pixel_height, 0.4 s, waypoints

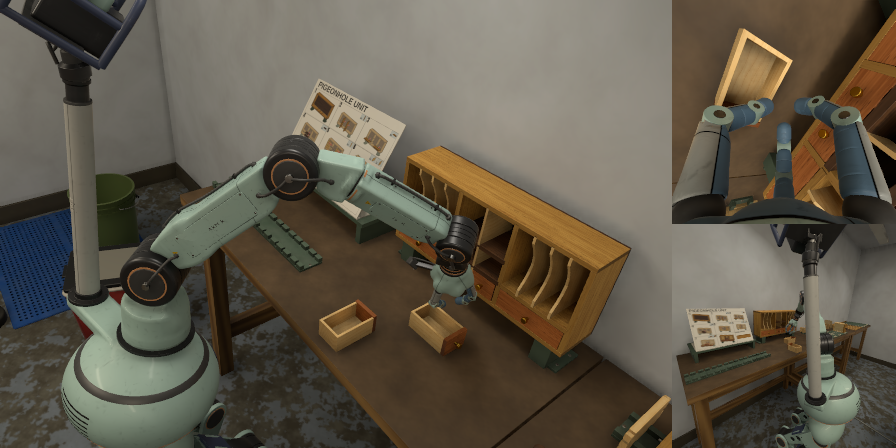R 313 833 923, 17 92 36, 76 -35 55, 27, tips 0 -22 146, 19 11 147, -18 11 146. Base. Camera 943, 3 57 82, 100 -6 0

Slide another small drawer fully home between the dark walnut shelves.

R449303105466456507501t500499500i501500500m500500500 B500500500
